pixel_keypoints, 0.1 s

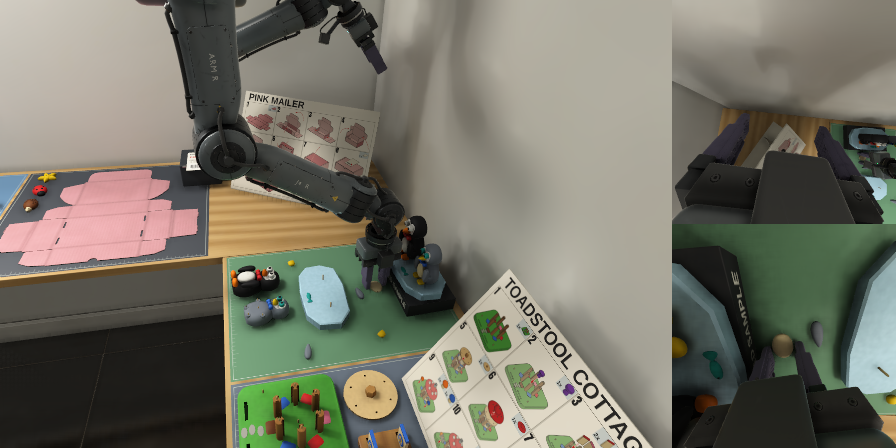R 92 135 1045, -5 81 59, -93 18 -32, 32. L 108 -436 1172, 52 64 57, 15 59 -79, 94. Base. Camera 1514, 5 -81 -59

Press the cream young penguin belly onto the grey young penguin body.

R542524500547579500527586500 L517197500
